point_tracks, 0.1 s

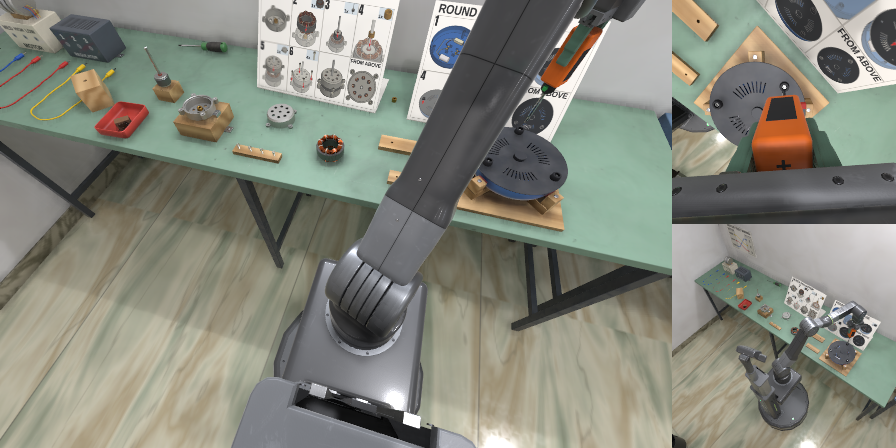R 479 -343 584, 0 52 86, 82 -49 29, 42. Base. Camera 1432, 0 -52 -86
0: (622.0, -20.1, 0.481)
1: (562.5, 58.2, 0.575)
2: (580.3, 48.5, 0.593)
base: (0.000, 0.000, 0.000)

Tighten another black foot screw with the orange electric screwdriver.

0: (618.8, -14.3, 0.488)
1: (561.9, 61.4, 0.583)
2: (576.8, 53.3, 0.598)
